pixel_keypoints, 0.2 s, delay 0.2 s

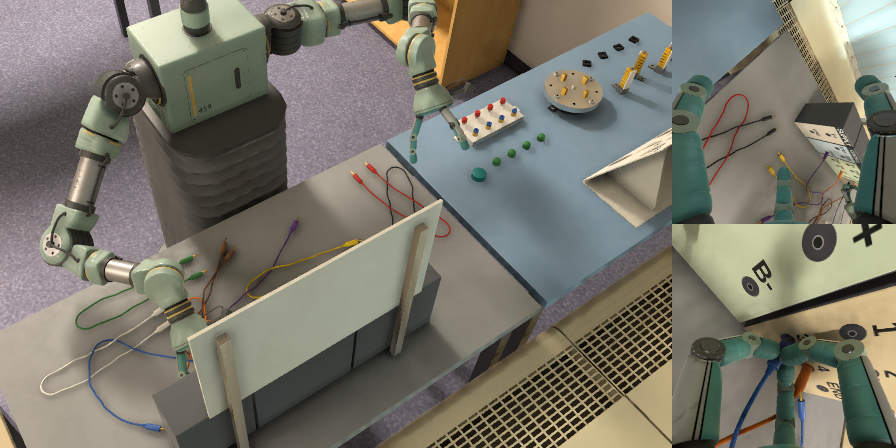R -257 332 1505, 44 90 1, -57 29 -77, 6, tips 0 -14 133, 4 2 129, -12 9 133. L 262 -181 1689, 32 94 14, 35 2 -94, 142, tips 0 82 147, 71 -41 147, -71 -41 147. Base. Camera 2317, 3 -61 -79

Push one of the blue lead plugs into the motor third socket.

R353657500382729498375736501t500507496i498499499m509493493 L593312500 B500500500
